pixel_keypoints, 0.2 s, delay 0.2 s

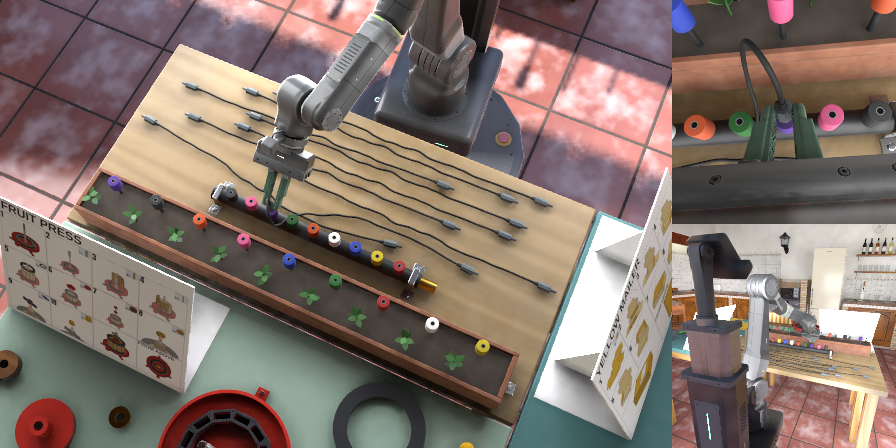R -130 -47 1566, -29 86 42, -90 -39 19, 15. Base. Camera 1519, -3 -38 -92

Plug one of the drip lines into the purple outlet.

R452387505441469505432463504
